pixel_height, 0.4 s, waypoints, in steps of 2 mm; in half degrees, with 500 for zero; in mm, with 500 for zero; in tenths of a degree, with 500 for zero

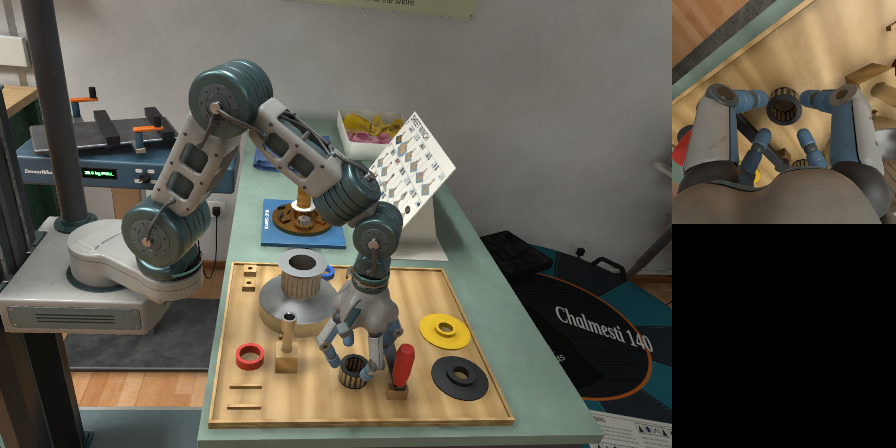R 106 643 657, 0 100 1, -34 0 94, 63, tips 0 -41 157, 41 0 157, 0 41 157, -40 0 157. Base. Camera 1550, 5 50 87, 99 -10 0

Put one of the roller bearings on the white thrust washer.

R354362442500500500501i500500500m500500500r500500500 B500500500
